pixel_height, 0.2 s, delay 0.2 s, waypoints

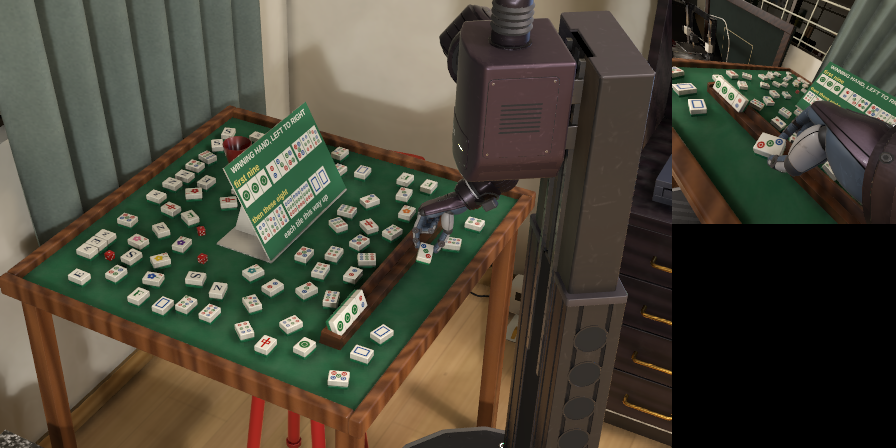R 176 1273 1763, -24 93 -28, -97 -20 16, 13, tips 12 20 104, 12 55 105, 6 37 55, -8 33 50, -18 33 45. Base. Camera 1367, 0 57 82, 100 0 0

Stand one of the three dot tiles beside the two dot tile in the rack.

R406250104547451512487t502520495i503482493m500501498r500501497l500501498 B499500500
